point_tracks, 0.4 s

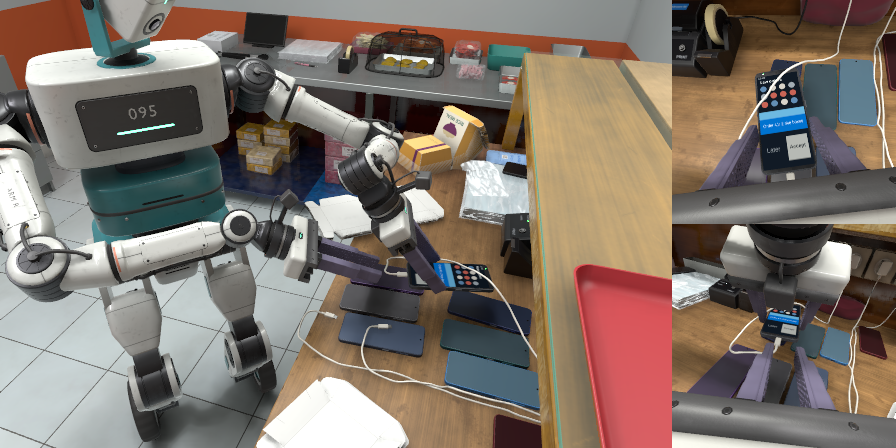R 69 84 857, 93 29 23, 2 58 -82, 30. L 190 90 873, 58 69 44, -6 58 -81, 73. Camera 1452, 1 -82 -58
0: (311.7, 249.7, 0.829)
1: (370.4, 258.8, 0.878)
2: (372.8, 276.3, 0.837)
10: (401.8, 227.5, 0.820)
11: (436.8, 286.8, 0.835)
12: (431.1, 254.6, 0.911)

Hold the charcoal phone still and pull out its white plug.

0: (311.6, 249.6, 0.829)
1: (370.3, 258.7, 0.878)
2: (372.7, 276.2, 0.837)
10: (389.5, 233.6, 0.810)
11: (426.4, 289.5, 0.834)
12: (418.7, 260.1, 0.901)
